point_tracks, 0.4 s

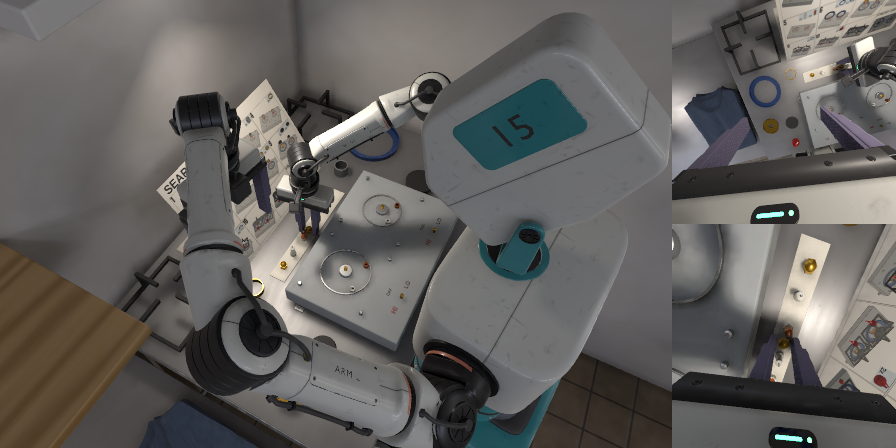R -71 11 1240, 1 58 81, -94 -28 21, 27. L -171 12 826, 1 58 81, 60 -65 46, 128. Base. Camera 1032, -1 -58 -81
0: (305.3, 198.8, 1.143)
1: (316.3, 229.8, 1.235)
2: (299.8, 224.9, 1.245)
10: (223.5, 185.8, 0.728)
11: (265.3, 203.2, 0.860)
12: (206.5, 259.4, 0.792)
base: (0.000, 0.000, 0.000)

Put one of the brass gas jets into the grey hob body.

0: (305.6, 198.7, 1.143)
1: (311.8, 228.4, 1.238)
2: (304.8, 226.2, 1.242)
